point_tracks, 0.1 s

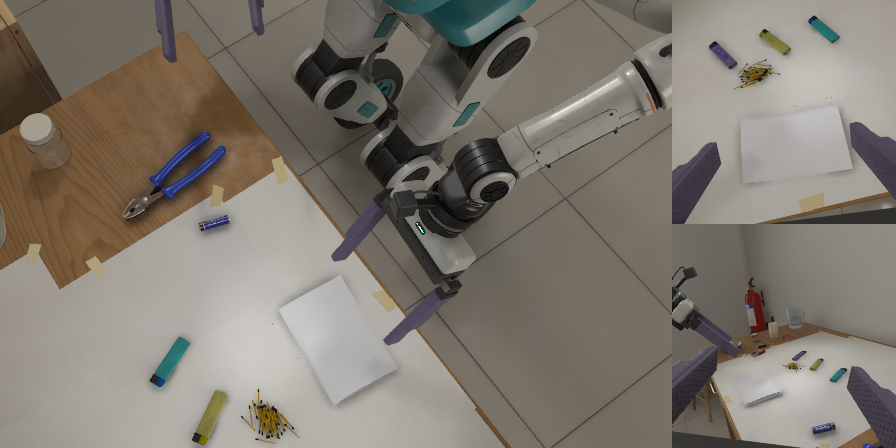R -178 -269 1269, 15 93 -34, -94 24 23, 128. L 44 95 1194, -51 61 61, -50 -78 37, 128. Camera 1280, -3 -41 -91
0: (203.6, -31.4, 1.310)
1: (259.1, 22.2, 1.252)
2: (166.0, 51.9, 1.287)
10: (417.4, 239.8, 1.122)
11: (340.0, 249.5, 1.222)
12: (396.0, 337.9, 1.167)

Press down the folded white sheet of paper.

done
